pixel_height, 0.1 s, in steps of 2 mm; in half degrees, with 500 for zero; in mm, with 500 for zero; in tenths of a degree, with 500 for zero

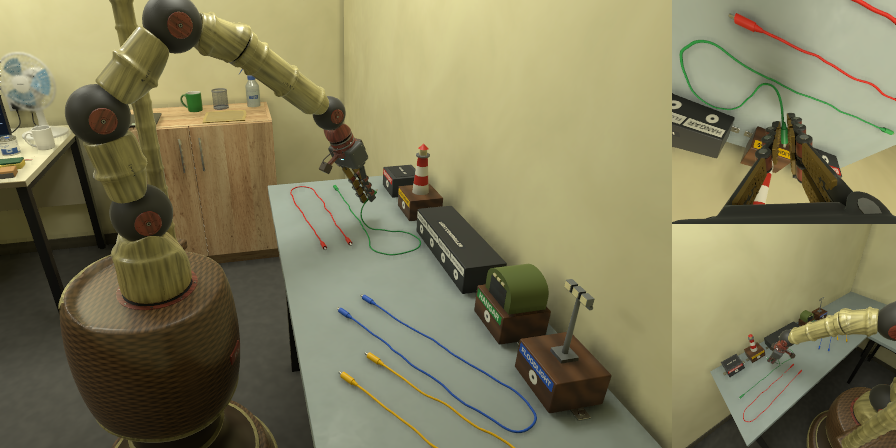R 82 562 1264, 37 90 23, -66 8 74, 10. Base. Camera 1452, -1 46 89, 100 1 0

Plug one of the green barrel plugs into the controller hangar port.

R369201442504522505490
